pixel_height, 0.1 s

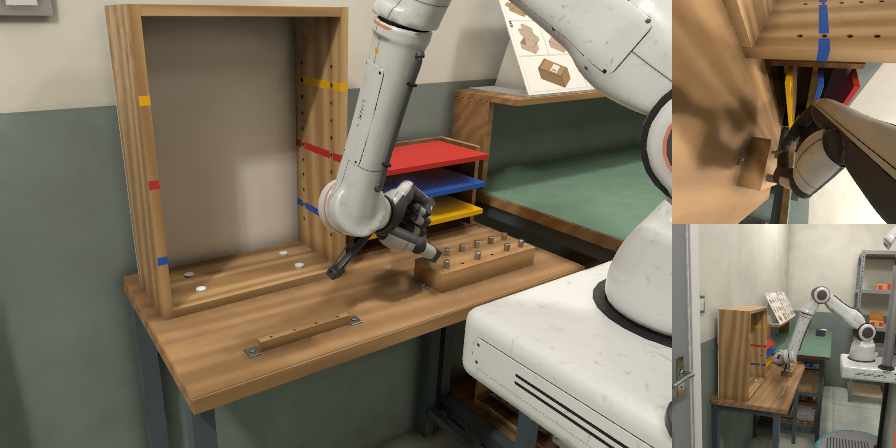R 189 419 997, 79 57 23, -20 -11 97, 0, tips 24 52 155, 26 78 157, 9 62 96, -14 59 85, -30 57 77. Base. Camera 480, 0 35 94, 100 0 0

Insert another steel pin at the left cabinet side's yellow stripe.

R432248060500500500500t500502499i500497498m500500500r500501499l501500500 B500500500
